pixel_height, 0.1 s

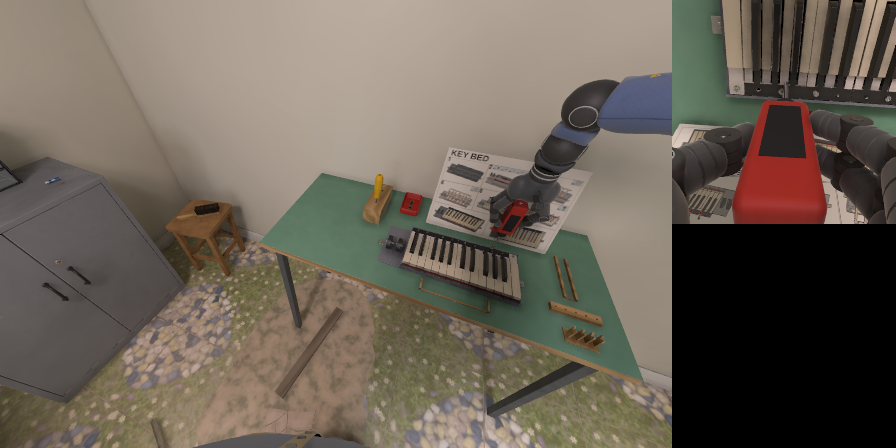R 525 520 560, 9 98 15, -91 2 41, 36, tips 0 -30 176, 15 28 177, -15 28 177. Base. Camera 704, -1 69 73, 100 1 0

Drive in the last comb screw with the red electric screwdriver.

R508218185500500500485t500528489i500478492m500479493 B500500500
